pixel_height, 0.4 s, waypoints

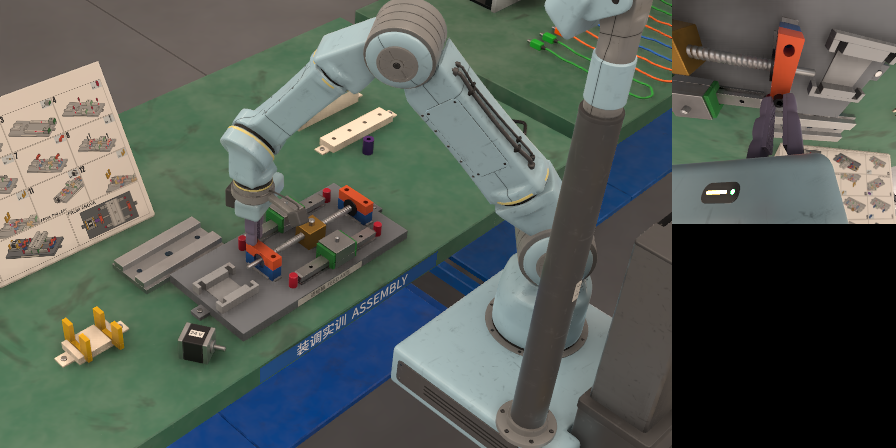R -88 1137 1354, -1 100 0, -38 -1 -93, 10. Base. Camera 1217, 3 63 77, 100 -4 0

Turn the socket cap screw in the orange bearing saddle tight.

R249234079499609499490 B500500500
